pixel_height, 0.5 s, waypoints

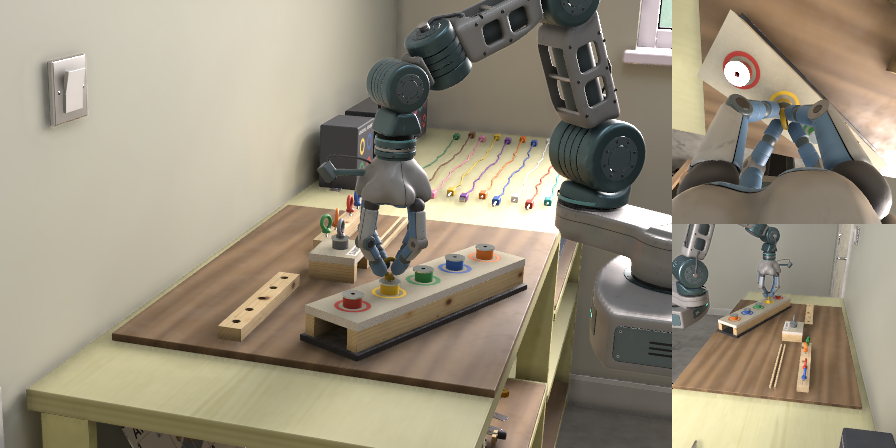R 94 497 1516, 0 100 0, 71 0 71, 23, tips 0 -21 157, 13 0 157, 0 21 158, -13 0 156. Base. Camera 614, 1 28 96, 100 -3 0

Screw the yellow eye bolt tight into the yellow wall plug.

R389261116500380500514t500493500i515500500m500507500r484500501 B500500500
